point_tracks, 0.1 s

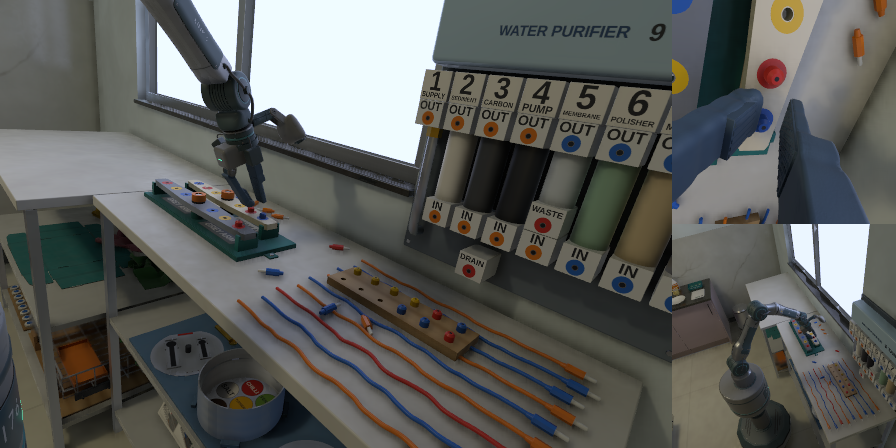R -183 -62 901, 14 81 56, 71 -48 52, 19. Base. Camera 1197, 15 -93 -33
0: (243.5, 150.0, 0.833)
1: (250.7, 200.5, 0.891)
2: (264.0, 193.1, 0.911)
base: (0.000, 0.000, 0.000)

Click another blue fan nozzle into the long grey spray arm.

0: (259.6, 151.7, 0.790)
1: (264.2, 205.8, 0.844)
2: (281.1, 196.9, 0.868)
